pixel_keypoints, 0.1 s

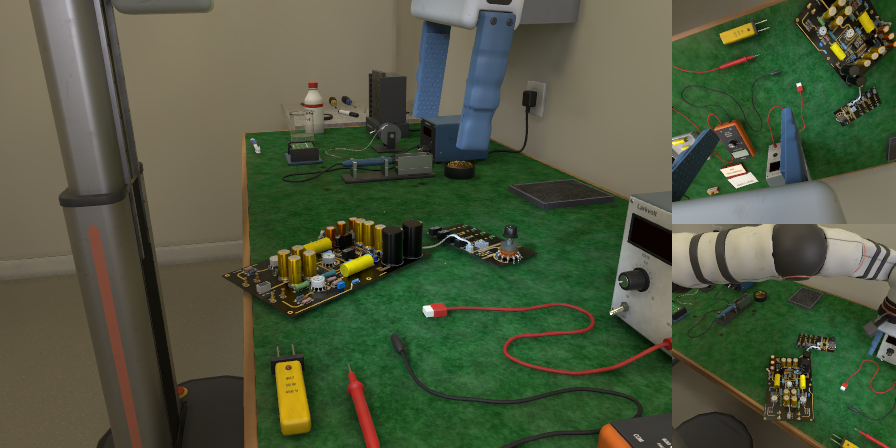R 86 -110 495, -7 91 40, -18 -41 89, 96. Camera 328, -3 -94 -35

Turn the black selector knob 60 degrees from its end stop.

R590144504587376514546324505
